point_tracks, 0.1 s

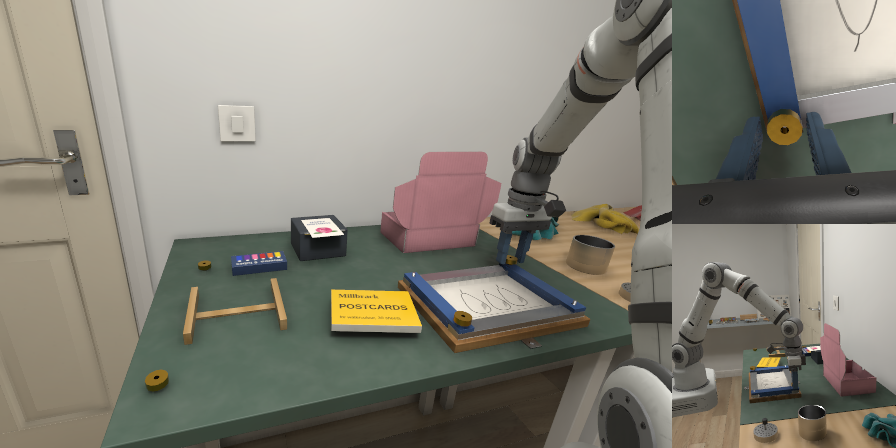R 390 74 758, -4 93 36, -98 3 -19, 36. Camera 376, 4 -93 -35
0: (522.8, 204.9, 0.714)
1: (520.9, 255.4, 0.763)
2: (498.6, 256.7, 0.752)

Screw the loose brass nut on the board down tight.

0: (522.4, 204.9, 0.715)
1: (515.6, 252.9, 0.775)
2: (503.8, 259.5, 0.741)
